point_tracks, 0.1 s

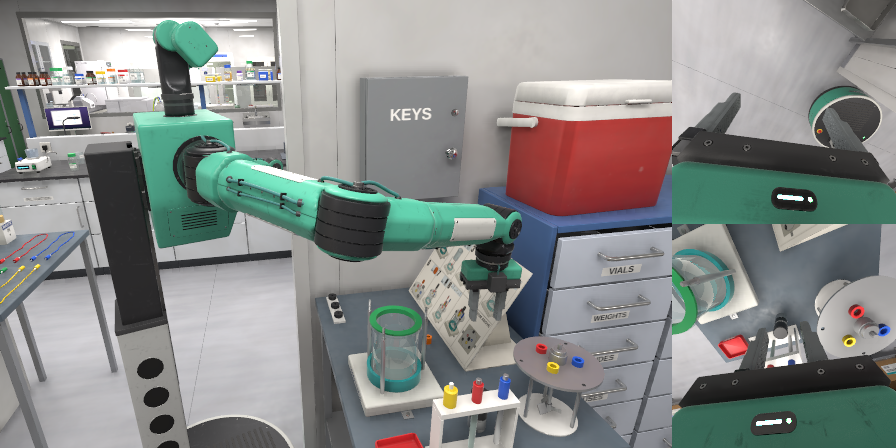R 323 195 906, 1 94 34, 100 -2 3, 43. L -272 -62 1925, 2 94 35, 44 30 -84, 110. Base. Camera 736, -2 -94 -35
0: (490.6, 262.8, 0.865)
1: (469.9, 313.5, 0.905)
2: (498.5, 312.6, 0.907)
10: (274.0, 184.2, 1.883)
11: (280.4, 213.6, 1.870)
12: (271.3, 205.8, 1.980)
base: (0.000, 0.000, 0.000)

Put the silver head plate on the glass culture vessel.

0: (517.8, 268.0, 0.851)
1: (496.4, 320.2, 0.888)
2: (524.3, 317.9, 0.895)
10: (274.0, 184.2, 1.884)
11: (280.5, 213.6, 1.870)
12: (271.3, 205.8, 1.980)
